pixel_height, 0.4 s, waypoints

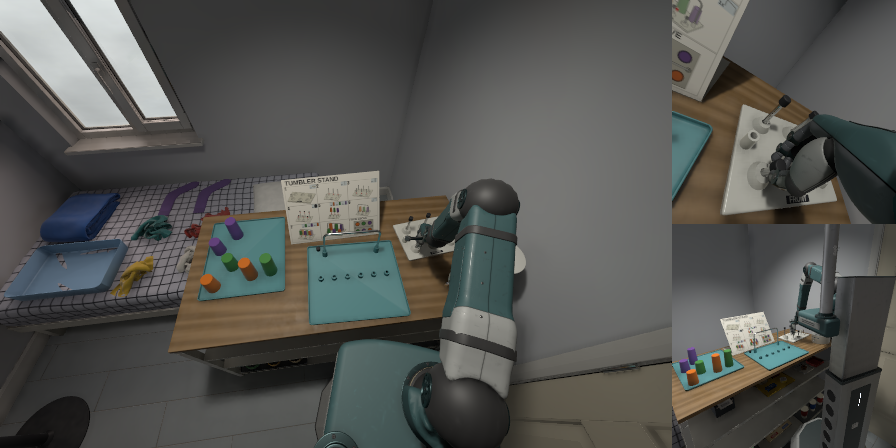R 359 880 575, -1 100 1, 32 0 95, 9, tips 15 33 124, 24 57 126, 6 57 125. Base. Camera 959, 0 79 61, 100 0 0

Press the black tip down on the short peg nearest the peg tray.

R419242082500500500491t502514495i498491497m499493497 B500500500
